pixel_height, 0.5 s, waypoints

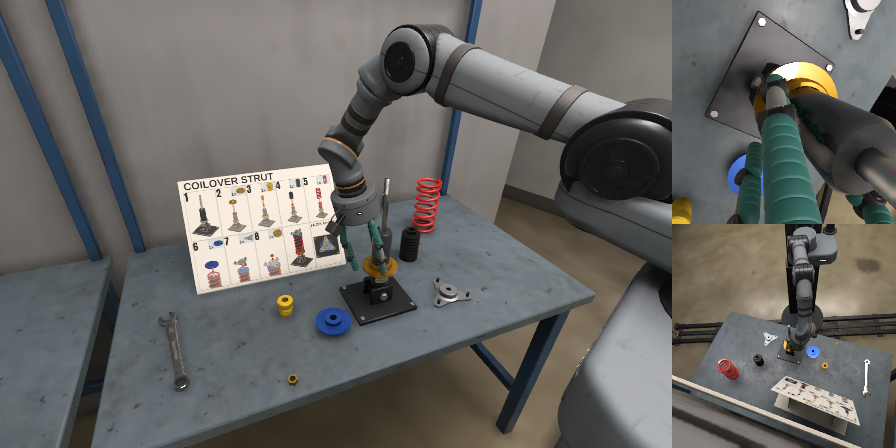R 88 517 682, 26 96 2, 96 -26 10, 68. Base. Camera 646, 0 52 86, 100 0 0

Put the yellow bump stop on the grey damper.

R370260128501499501518
